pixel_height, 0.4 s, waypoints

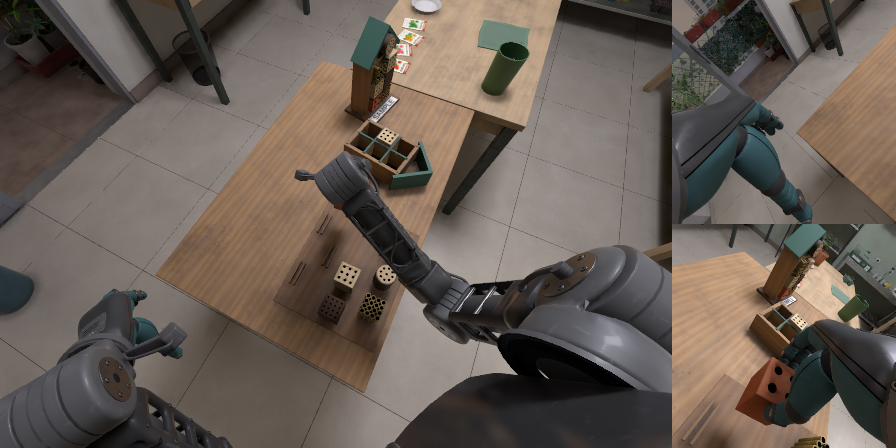R 32 605 379, -2 100 1, 37 0 93, 49, tips 15 11 124, 24 74 125, 6 75 125, -10 44 55. L -290 477 43, 0 100 0, 71 0 -70, 96, tips 15 12 123, 21 -106 124, 4 -106 125, -13 -107 122. Base. Camera 795, 0 91 42, 100 0 0

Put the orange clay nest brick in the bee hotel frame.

R361142191501519500485t501516499i499493499m500492498r500500500 L154323318 B500500500
